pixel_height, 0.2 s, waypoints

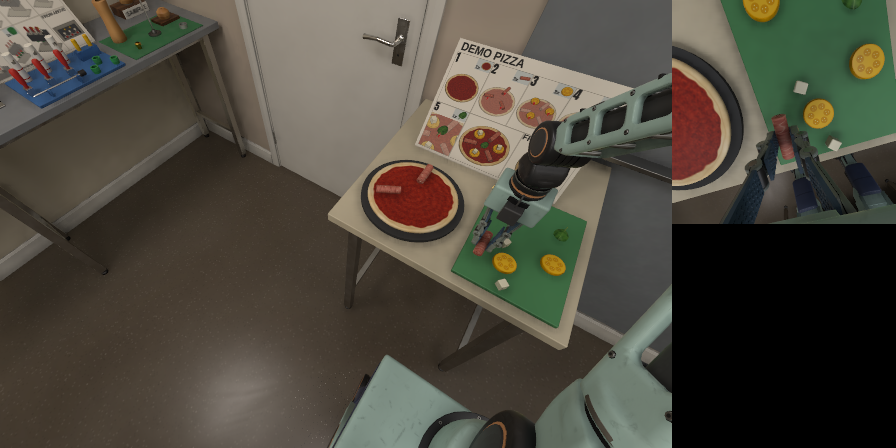R 341 600 357, 0 100 0, 80 0 -60, 21. Base. Camera 673, 0 83 55, 100 0 0

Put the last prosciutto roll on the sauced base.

R486237081500500500497
